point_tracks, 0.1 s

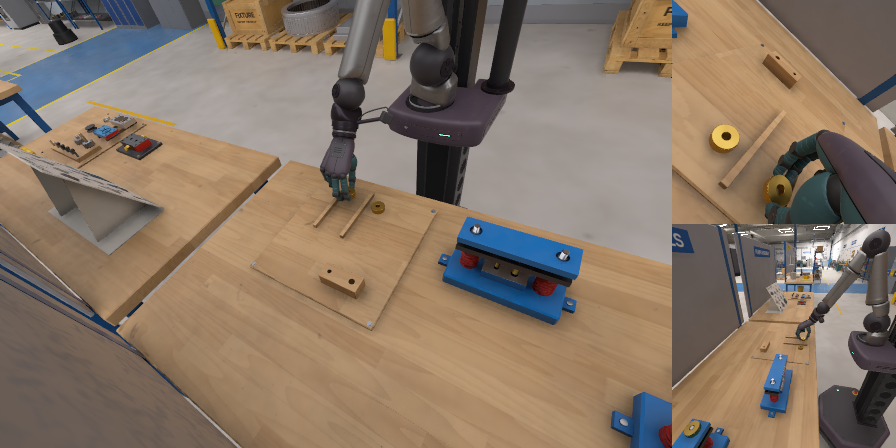R 32 -86 820, 17 66 73, -41 73 -55, 27, tips 15 25 124, 24 67 125, 6 66 125, -10 40 61, -21 40 55. Base. Camera 575, -17 -66 -73
0: (340.0, 152.5, 0.732)
1: (350.7, 184.3, 0.833)
2: (343.8, 196.1, 0.807)
3: (0.015, 0.025, 0.124)
4: (0.024, 0.067, 0.125)
5: (0.006, 0.066, 0.125)
6: (-0.010, 0.040, 0.061)
7: (-0.021, 0.040, 0.055)
base: (0.000, 0.000, 0.000)

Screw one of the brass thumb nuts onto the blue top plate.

0: (349.1, 146.9, 0.690)
1: (357.7, 182.9, 0.787)
2: (353.9, 191.5, 0.769)
3: (0.016, 0.039, 0.121)
4: (0.023, 0.059, 0.123)
5: (0.006, 0.061, 0.123)
6: (-0.010, 0.041, 0.058)
7: (-0.021, 0.040, 0.053)
